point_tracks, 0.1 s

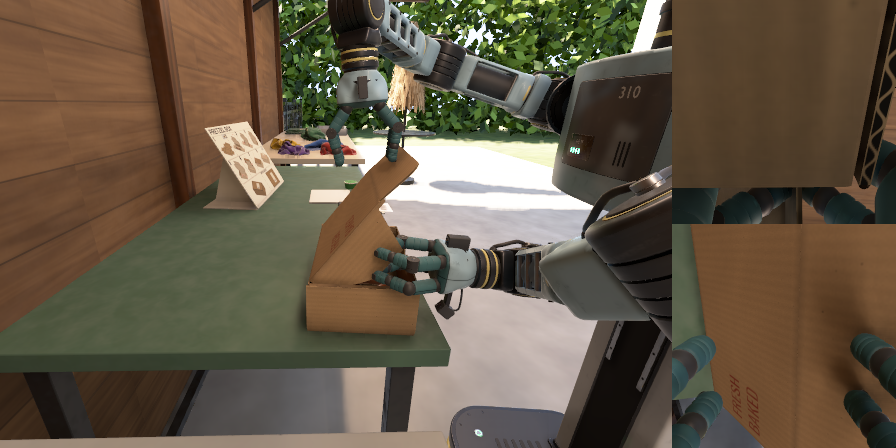R 52 -121 564, 9 93 35, 100 -8 -6, 73, tips 18 -45 131, 19 44 131, -19 44 131, -19 -46 131. L 67 55 482, -100 -8 -1, -2 36 -93, 0, tips 19 14 129, 19 1 127, -19 0 128, -19 12 129. Base. Camera 1122, 1 -94 -35
0: (359.9, 79.4, 0.523)
1: (337.9, 156.1, 0.567)
2: (391.2, 151.4, 0.561)
3: (0.018, -0.045, 0.131)
4: (0.019, 0.044, 0.131)
5: (-0.019, 0.044, 0.131)
6: (-0.019, -0.046, 0.131)
10: (459.5, 266.0, 0.483)
11: (380.6, 262.8, 0.473)
12: (379.2, 256.6, 0.491)
13: (0.019, 0.014, 0.129)
14: (0.019, 0.001, 0.127)
15: (-0.019, 0.000, 0.128)
16: (-0.019, 0.012, 0.129)
base: (0.000, 0.000, 0.000)

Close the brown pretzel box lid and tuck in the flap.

0: (370.3, 94.7, 0.522)
1: (347.6, 170.5, 0.566)
2: (401.3, 165.7, 0.560)
3: (0.018, -0.046, 0.131)
4: (0.019, 0.045, 0.131)
5: (-0.019, 0.045, 0.131)
6: (-0.019, -0.045, 0.131)
10: (459.2, 265.8, 0.483)
11: (380.4, 262.5, 0.473)
12: (379.0, 256.2, 0.491)
13: (0.018, -0.006, 0.118)
14: (0.019, 0.026, 0.109)
15: (-0.019, 0.029, 0.103)
16: (-0.019, -0.023, 0.104)
